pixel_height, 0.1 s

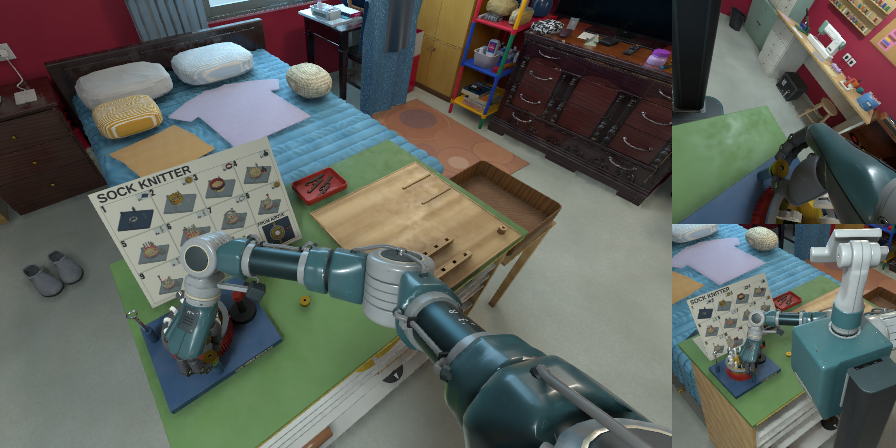R -244 647 249, 0 100 1, -40 1 -92, 20, tips 14 29 124, 24 63 125, 7 63 125, -10 40 63, -21 40 57. Base. Head -20 47. Camera 746, 0 73 68, 100 0 0

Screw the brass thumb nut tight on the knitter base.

R209355099500557501485t502514497i499492498m499491497r500500497l501500498 B500500500
